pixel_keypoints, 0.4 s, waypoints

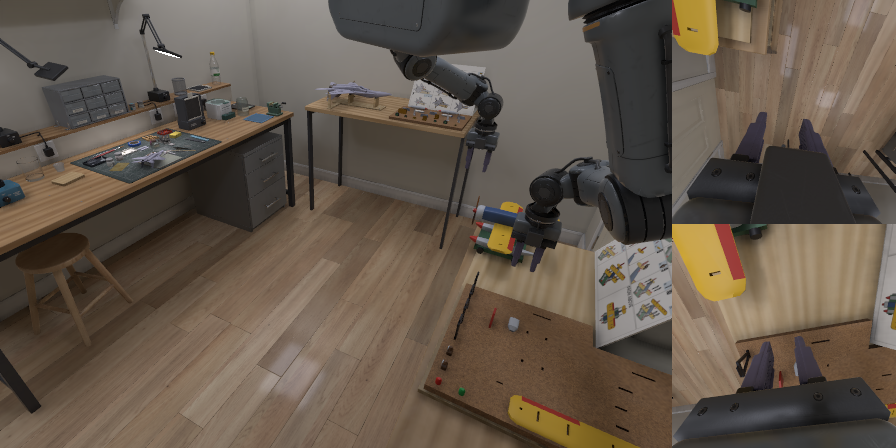R 466 95 931, -1 84 54, 87 27 -41, 31. L 491 -203 1317, -1 84 55, -87 -28 40, 48. Base. Camera 1534, 1 -84 -55

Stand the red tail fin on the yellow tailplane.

R672555425649611430669621431 L646363500 B500500500
